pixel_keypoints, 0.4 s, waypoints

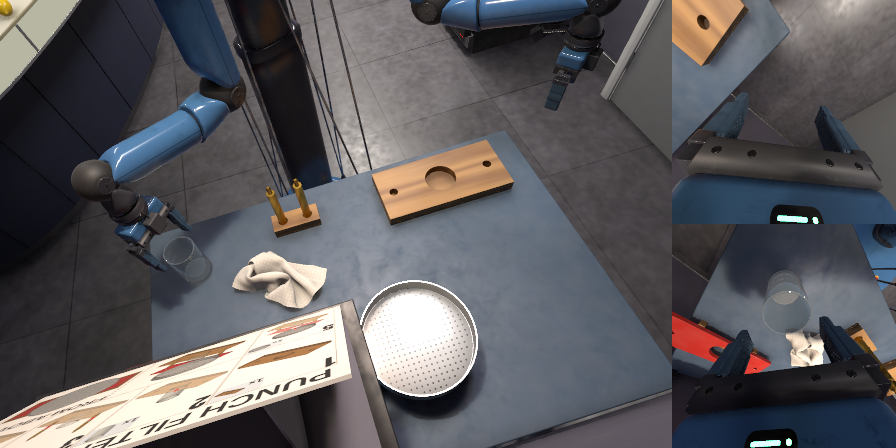R -362 48 903, 29 56 77, 34 -82 46, 94. L 526 -312 956, 13 52 84, 59 -73 36, 94. Base. Camera 886, -13 -52 -84

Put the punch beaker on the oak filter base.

R303483511327562510349496512 L741231500 B500500500
